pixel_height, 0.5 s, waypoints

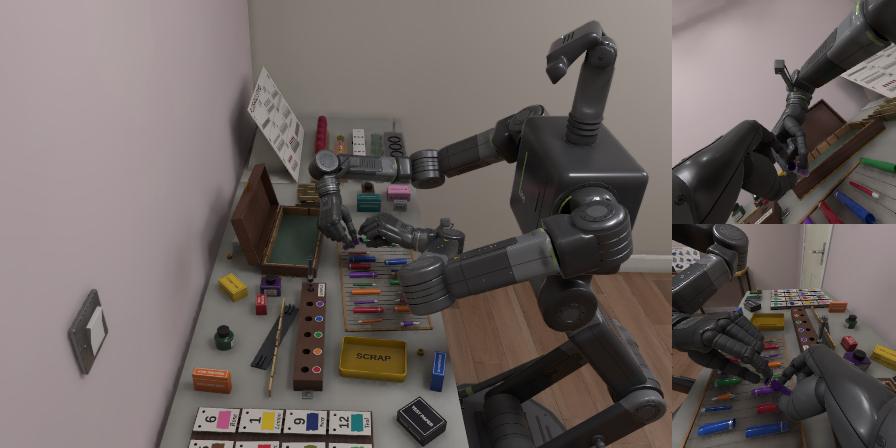R 58 885 1239, 55 80 -23, -37 -1 -93, 2, tips 16 35 124, 17 60 125, 6 45 62, -10 43 56, -22 42 51. L 92 862 1225, -71 64 28, 59 77 -24, 11, tips 15 -28 124, 15 -65 125, 6 -44 74, -10 -40 66, -21 -39 60. Base. Camera 980, 1 56 83, 100 -2 0

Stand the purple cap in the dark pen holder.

R351241095500500500499t502516494i502485494m500499501r500500500l501499501 L360240104500500500501t500499500i500499501m500500500r500500500l501500500 B500500500
